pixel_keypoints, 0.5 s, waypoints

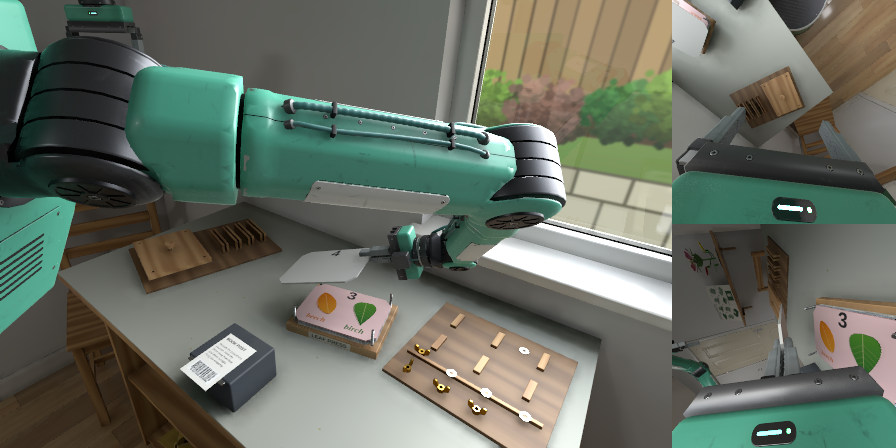R 69 73 871, -87 10 48, 28 91 31, 3. L -471 -321 794, -2 90 44, -100 -1 -2, 110. Base. Camera 614, 1 -90 -45

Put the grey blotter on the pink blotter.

R601565473546565475549574473 L263174499247271499309273499 B500500500
